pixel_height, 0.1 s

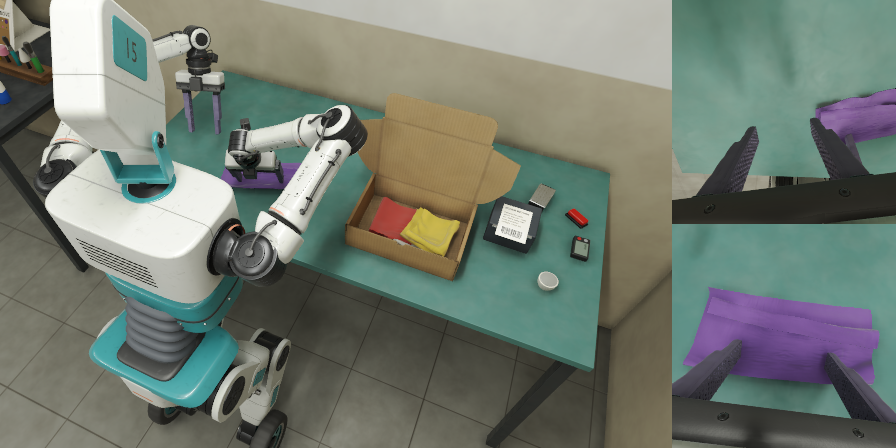R -219 991 986, 2 89 45, 100 0 -5, 113. L -393 918 1121, -4 93 -37, 99 0 -11, 70. Base. Camera 1018, 0 77 63, 100 -1 0

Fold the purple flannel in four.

R260179018500500500500 L204128099 B500500500
